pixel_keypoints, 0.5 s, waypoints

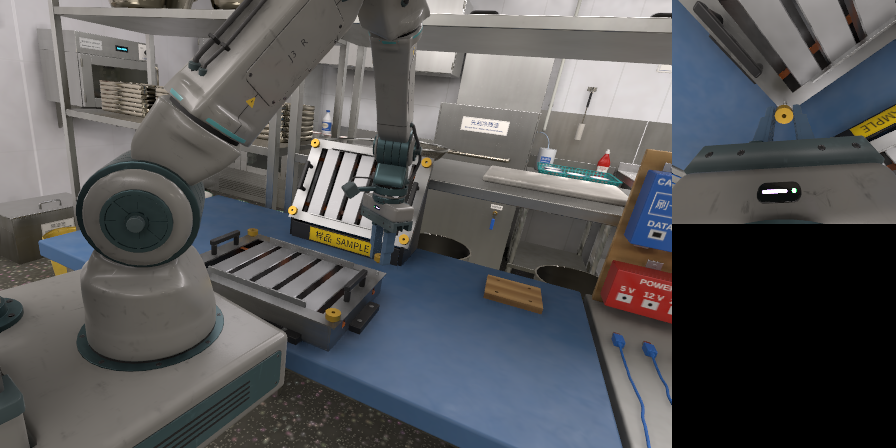R 92 66 786, -9 94 34, -48 -34 81, 25. Base. Camera 1221, 11 -94 -32

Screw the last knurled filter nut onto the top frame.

R545465489540551503533545477 B500500500
